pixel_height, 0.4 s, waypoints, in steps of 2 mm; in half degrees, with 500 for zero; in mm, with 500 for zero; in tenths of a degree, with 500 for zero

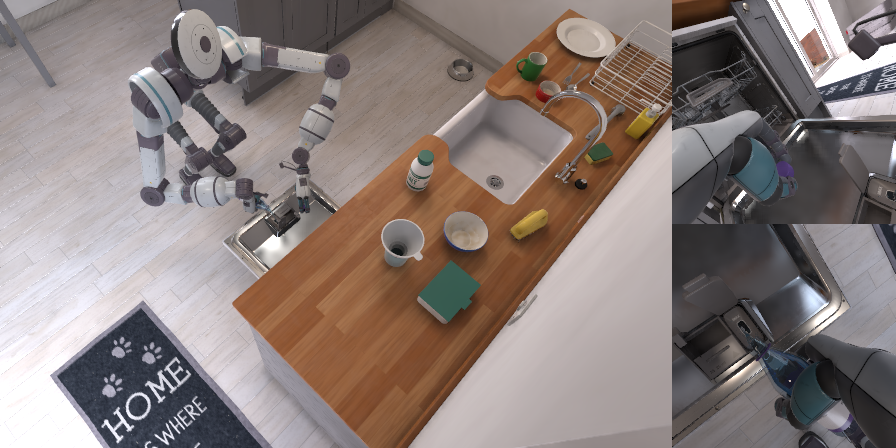R -289 2044 1273, 25 63 74, -33 77 -55, 11, tips 21 42 151, 30 80 153, 6 67 152. L -55 1953 1174, 7 95 -31, -18 31 93, 21, tips 24 -35 154, 30 -77 155, 6 -76 154. Base. Camera 2147, 5 87 49, 100 -5 0

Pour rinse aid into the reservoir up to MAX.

R257197052500500500489t503519494i499489498m500496499 L302206097500500500484t500491498i499508497m500502499 B500500500
